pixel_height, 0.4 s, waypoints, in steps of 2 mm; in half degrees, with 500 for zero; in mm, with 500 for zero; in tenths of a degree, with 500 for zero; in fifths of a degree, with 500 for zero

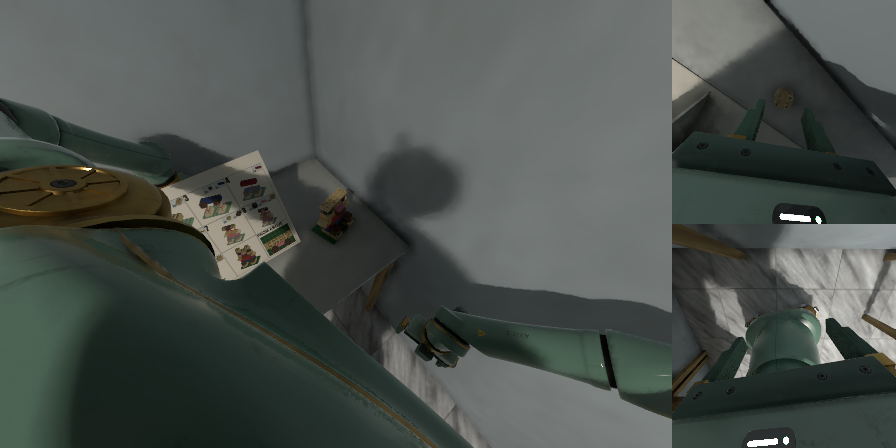R 223 680 84, 0 100 0, 77 0 -64, 110. L -459 564 443, 0 100 -1, 42 1 91, 52. Base. Head 40 54. Camera 1389, 0 81 58, 100 0 0

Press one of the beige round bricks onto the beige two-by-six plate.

R418344355500500500500 L193214407501500500500 B500500500 E500500
